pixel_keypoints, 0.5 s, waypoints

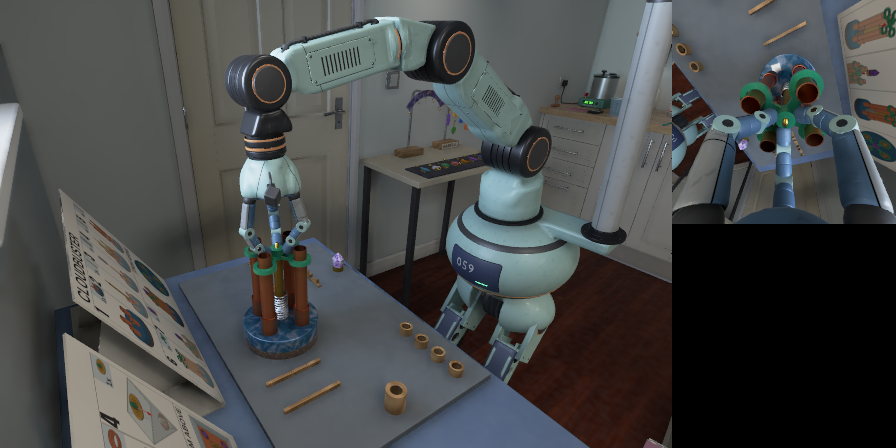R -95 34 668, 5 91 41, -95 -9 31, 17, tips 0 -17 146, 18 11 146, -10 5 145. Base. Camera 509, 1 -90 -43

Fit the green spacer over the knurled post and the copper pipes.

R433424500452531499430528501t500498500i502501500m498501500
